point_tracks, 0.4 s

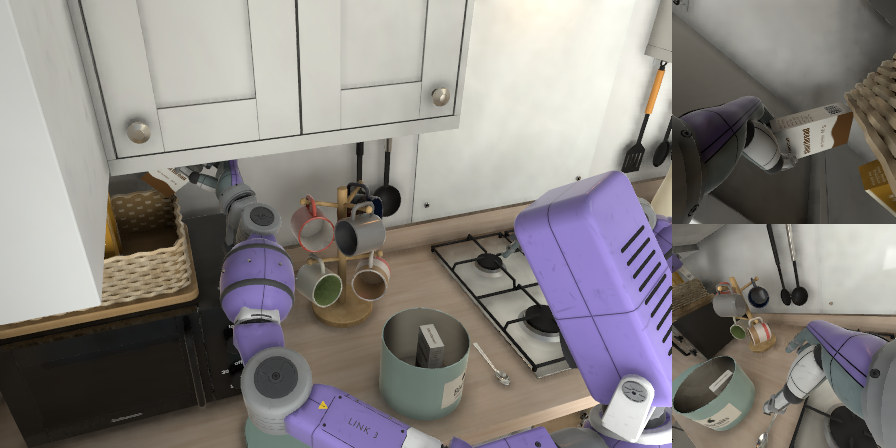R 391 83 1108, -63 78 5, -50 -45 74, 59, tips 15 -4 124, 15 98 126, 6 43 74, -10 40 66. L -287 -129 990, -90 -42 -5, -25 62 -74, 13, tips 17 -27 124, 15 -66 125, 7 -45 63, -10 -43 56. Camera 877, 0 -85 -53
0: (562.3, 218.2, 1.103)
1: (539.6, 273.3, 1.079)
2: (510.2, 253.8, 1.138)
3: (0.015, -0.004, 0.124)
4: (0.015, 0.098, 0.126)
5: (0.006, 0.043, 0.074)
6: (-0.010, 0.040, 0.066)
10: (238.6, 181.1, 0.996)
11: (174.9, 158.1, 0.977)
12: (183.3, 148.5, 1.002)
13: (0.017, -0.027, 0.124)
14: (0.015, -0.066, 0.125)
15: (0.007, -0.045, 0.063)
16: (-0.010, -0.043, 0.056)

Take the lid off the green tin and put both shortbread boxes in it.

0: (562.5, 218.1, 1.103)
1: (539.7, 273.2, 1.079)
2: (510.5, 253.8, 1.137)
3: (0.015, -0.004, 0.125)
4: (0.015, 0.097, 0.126)
10: (281.9, 193.8, 1.001)
11: (227.1, 157.8, 0.992)
12: (232.8, 153.1, 1.007)
13: (0.017, -0.051, 0.116)
14: (0.019, -0.043, 0.117)
